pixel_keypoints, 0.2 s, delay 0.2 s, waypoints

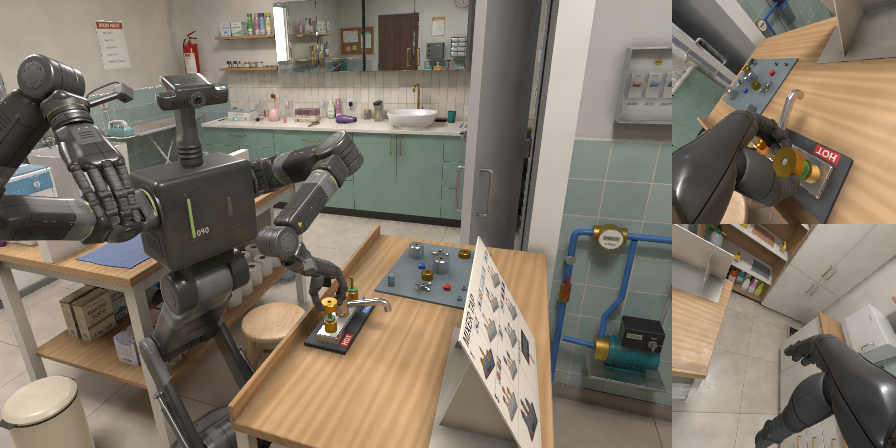R -357 -25 741, 4 93 38, 72 23 -65, 96, tips 15 -12 123, 21 106 124, 4 106 125, -13 107 122, -28 104 102. L -17 191 1107, 8 91 40, -83 28 -49, 33, tips 14 -23 124, 23 -72 125, 6 -71 125, -10 -43 56, -22 -42 51. Base. Camera 703, -4 -93 -37

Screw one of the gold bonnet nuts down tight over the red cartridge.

R264365501267465501297487501 L488554502486624505499615499t503481495i499510498m500509497r500500500l500500500 B500500500
